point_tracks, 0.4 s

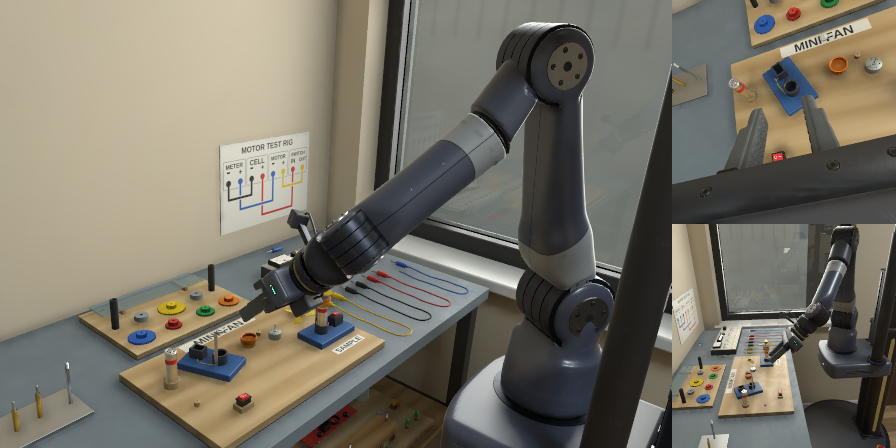R -120 131 892, -64 48 60, 61 -16 78, 36. Base. Camera 586, 6 -94 -33
0: (305.0, 274.8, 0.820)
1: (244.4, 312.8, 0.871)
2: (270.1, 302.7, 0.914)
base: (0.000, 0.000, 0.000)

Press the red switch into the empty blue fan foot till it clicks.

0: (289.9, 314.2, 0.779)
1: (231.2, 351.2, 0.836)
2: (259.5, 337.4, 0.877)
